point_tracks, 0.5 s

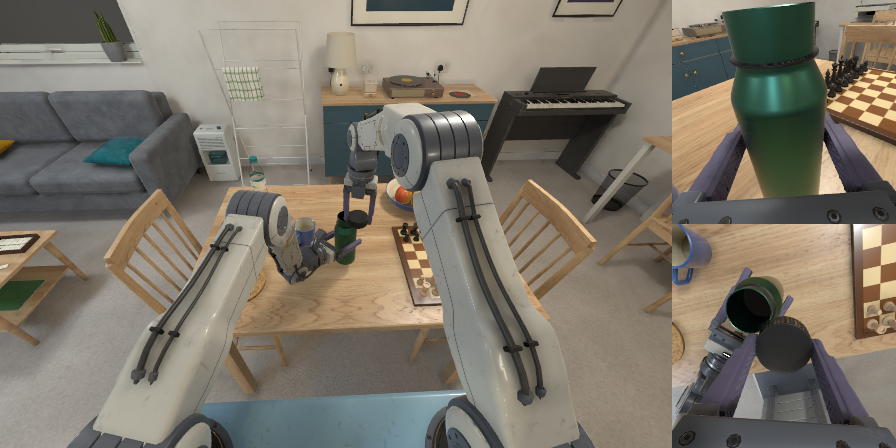R 63 -18 770, 0 74 68, 97 18 -19, 57. L 43 41 891, 66 -33 67, 74 44 -51, 69. Camera 763, 0 -74 -67
0: (359.8, 181.9, 0.689)
1: (344.1, 214.6, 0.777)
2: (370.2, 219.2, 0.763)
10: (323.0, 249.7, 0.811)
11: (358.4, 241.7, 0.869)
12: (337.8, 229.2, 0.914)

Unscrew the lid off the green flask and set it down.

0: (390.5, 219.6, 0.645)
1: (372.3, 249.2, 0.735)
2: (396.4, 256.1, 0.717)
10: (309.6, 244.7, 0.836)
11: (345.2, 234.7, 0.884)
12: (328.8, 229.7, 0.939)
